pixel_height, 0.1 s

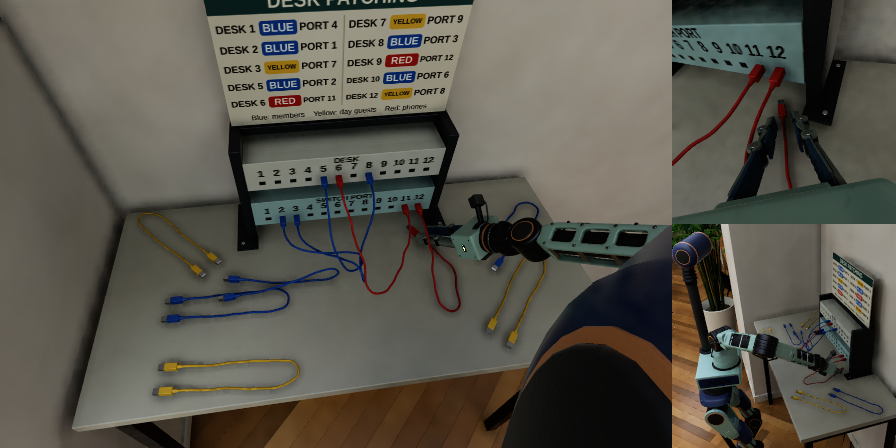R 248 786 625, -49 67 57, 76 0 65, 27. Base. Camera 820, 1 77 64, 100 -2 0

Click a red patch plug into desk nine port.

R422232025500500500500 B500500500
